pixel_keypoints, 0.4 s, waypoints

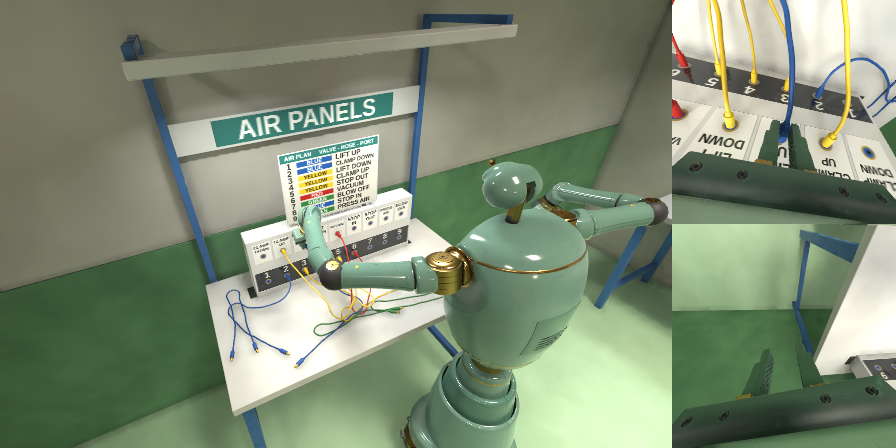R 868 -9 1527, -24 59 77, -76 37 -53, 31. L -125 88 1386, -14 54 83, -90 27 -33, 14. Base. Camera 1079, -4 -83 -55

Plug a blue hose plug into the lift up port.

R707471500 L471511513466535512471533509 B500500500
